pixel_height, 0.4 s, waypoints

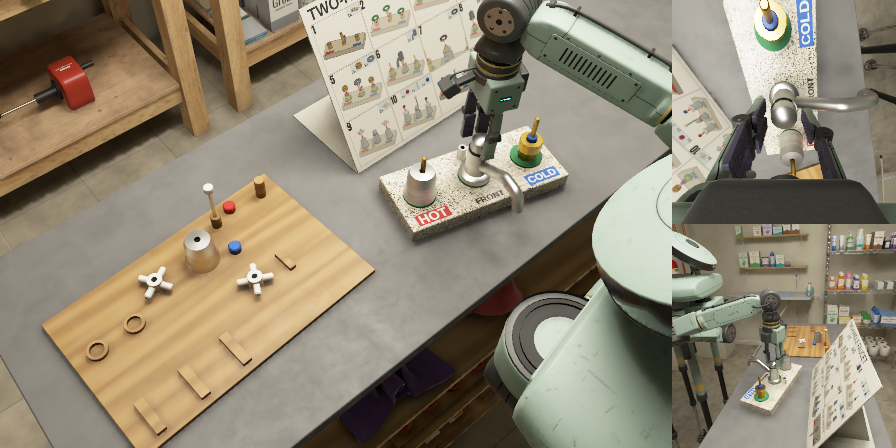R 223 817 780, 0 100 -1, 26 -1 -97, 45. Base. Camera 943, -1 80 60, 100 1 0

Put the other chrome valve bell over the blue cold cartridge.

R481130141501499500500 B500500500
